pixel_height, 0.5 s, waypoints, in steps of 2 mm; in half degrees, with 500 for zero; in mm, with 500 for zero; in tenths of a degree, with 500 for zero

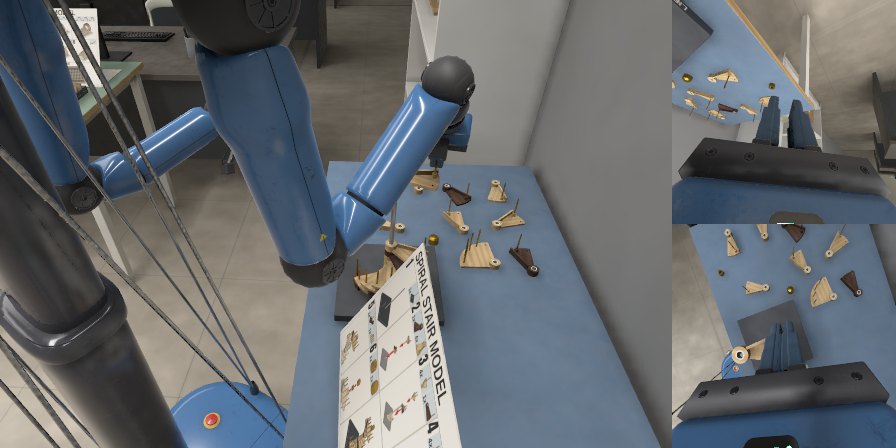R 188 463 757, 12 87 48, 97 0 -25, 3. L -158 610 966, 38 85 36, -69 0 72, 16. Base. Camera 1544, -1 64 77, 100 2 0

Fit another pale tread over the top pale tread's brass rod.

R430203485500500500497 B500500500
